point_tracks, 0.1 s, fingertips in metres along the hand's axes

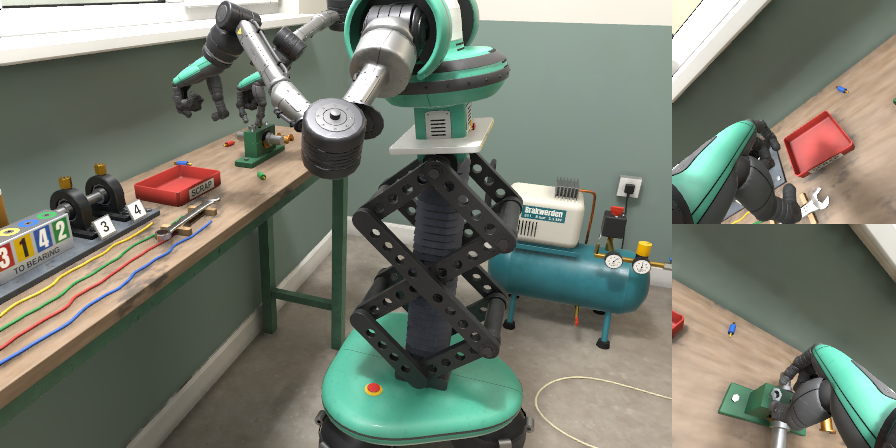R -215 -267 1386, -6 90 43, -85 -27 45, 13, tips 15 27 125, 15 66 125, 7 43 74, -10 41 66, -21 39 59. L -271 -208 1098, -2 92 40, 94 15 -32, 31, tips 16 -15 107, 16 -78 108, 6 -44 75, -10 -40 66, -22 -39 60. Base. Camera 1227, 1 -92 -40
0: (250.1, 70.3, 1.335)
1: (255.6, 119.5, 1.379)
2: (245.7, 117.2, 1.394)
3 thumb: (0.015, 0.027, 0.125)
4 index: (0.015, 0.066, 0.125)
5 middle: (0.007, 0.043, 0.074)
6 ring: (-0.010, 0.041, 0.066)
7 little: (-0.021, 0.039, 0.059)
10: (196.0, 58.3, 1.051)
11: (211.8, 121.1, 1.090)
12: (190.3, 118.7, 1.106)
13 thumb: (0.016, -0.015, 0.107)
14 index: (0.016, -0.078, 0.108)
15 middle: (0.006, -0.044, 0.075)
16 ring: (-0.010, -0.040, 0.066)
17 little: (-0.022, -0.039, 0.060)
base: (0.000, 0.000, 0.000)

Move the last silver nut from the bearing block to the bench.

0: (249.0, 70.6, 1.331)
1: (253.2, 120.0, 1.375)
2: (247.7, 117.0, 1.397)
3 thumb: (0.015, 0.028, 0.125)
4 index: (0.015, 0.065, 0.126)
6 ring: (-0.010, 0.040, 0.066)
10: (195.6, 58.5, 1.050)
11: (211.5, 121.3, 1.090)
12: (190.0, 119.0, 1.106)
14 index: (0.015, -0.078, 0.107)
16 ring: (-0.010, -0.040, 0.067)
17 little: (-0.020, -0.039, 0.060)
